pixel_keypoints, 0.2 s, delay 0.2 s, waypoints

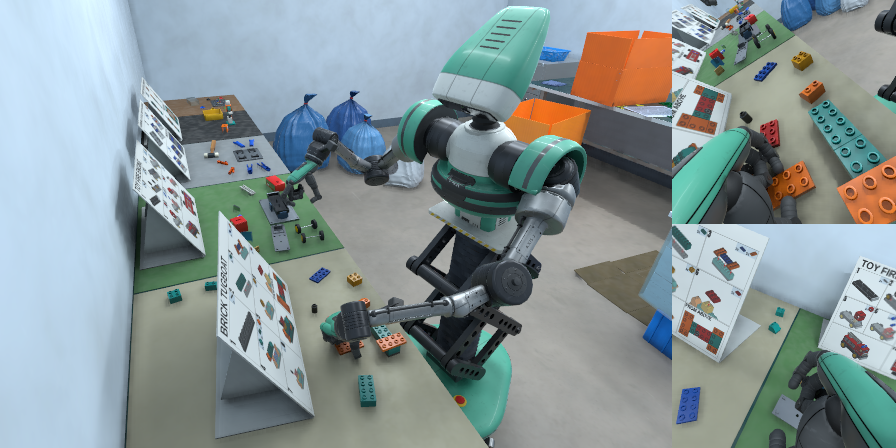R -99 -55 1253, 13 97 20, -93 19 -32, 30, tips 16 16 107, 16 78 107, 7 43 74, -10 40 66, -21 39 59. L 32 292 979, 13 82 56, 42 47 -78, 16, tips 17 -24 107, 17 -66 108, 6 -44 74, -10 -40 66, -21 -39 60. Base. Camera 754, 0 -86 -51

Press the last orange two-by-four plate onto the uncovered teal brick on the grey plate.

R461413500475470501458474499t500499500i501500500m500501499r500500499l500500499 L507621492515678498511669486t501492497i502509496m500500495r500500495l500500497 B500500499
